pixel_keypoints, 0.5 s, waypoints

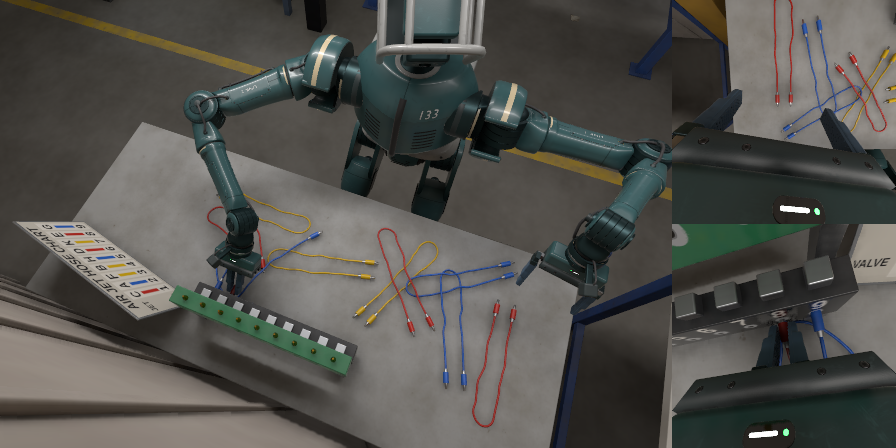R -269 169 1110, -21 84 50, -92 -34 17, 13. L 455 149 899, -15 66 73, -84 -48 25, 110. Base. Camera 1935, -3 -40 -91

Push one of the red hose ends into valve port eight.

R399547496399605494392600493 L742553500681579500739626500 B500500500
